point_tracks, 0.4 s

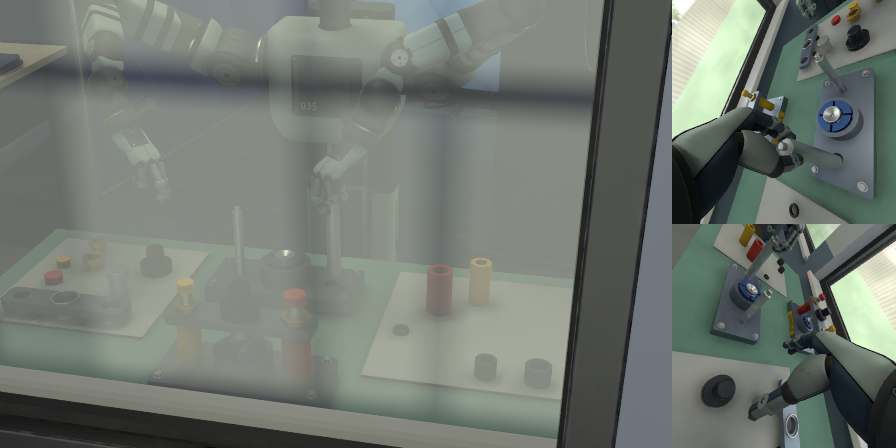R -336 -59 1749, 1 91 42, 65 32 -69, 81, tips 13 -11 103, 20 89 104, 5 90 105, -8 34 55. L -8 -31 1674, 1 91 42, 80 -26 54, 18, tips 12 -22 104, 20 -51 105, 6 -53 106, -9 -36 47. Base. Camera 844, -1 -91 -42
0: (142.9, 127.0, 1.699)
1: (134.9, 182.1, 1.784)
2: (163.5, 198.4, 1.714)
3: (0.013, -0.011, 0.103)
4: (0.020, 0.089, 0.104)
5: (0.005, 0.090, 0.105)
6: (-0.008, 0.034, 0.055)
10: (329.3, 139.1, 1.625)
11: (338.9, 202.1, 1.685)
12: (321.5, 207.5, 1.664)
13: (0.012, -0.022, 0.104)
14: (0.020, -0.051, 0.105)
15: (0.006, -0.053, 0.106)
16: (-0.009, -0.036, 0.047)
base: (0.000, 0.000, 0.000)

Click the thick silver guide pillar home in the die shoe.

0: (142.9, 126.9, 1.699)
1: (134.9, 182.0, 1.785)
2: (163.5, 198.3, 1.715)
3: (0.013, -0.010, 0.103)
10: (329.0, 138.4, 1.627)
11: (334.3, 203.0, 1.681)
12: (323.7, 206.0, 1.669)
13: (0.013, -0.042, 0.097)
14: (0.018, -0.043, 0.102)
15: (0.004, -0.040, 0.101)
